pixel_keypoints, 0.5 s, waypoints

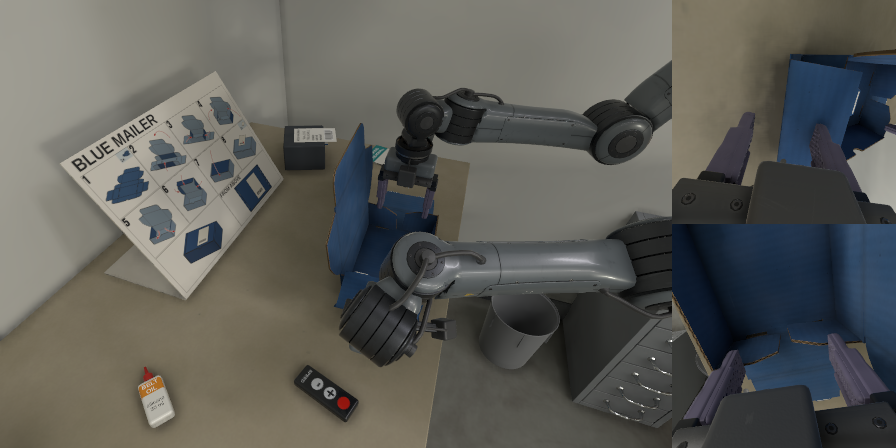R 143 -39 818, -3 76 65, -95 -23 22, 85. L 62 150 624, 8 19 98, 30 -94 16, 58. Base. Camera 582, 2 -75 -66

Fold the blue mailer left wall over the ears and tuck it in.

R575404507591483506543468506 L546601546550573538536639536
